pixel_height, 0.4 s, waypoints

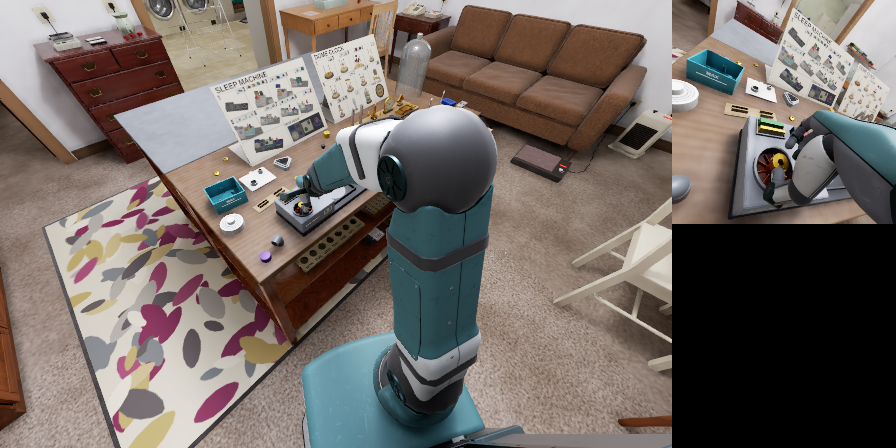R -104 569 545, -17 99 -1, -23 -3 97, 21, tips 17 22 106, 17 72 107, 6 44 74. Base. Head -13 51. Camera 652, 0 77 64, 100 0 0

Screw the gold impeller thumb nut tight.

R301199102500500500501t500500500i500500500m500500500 B500500500
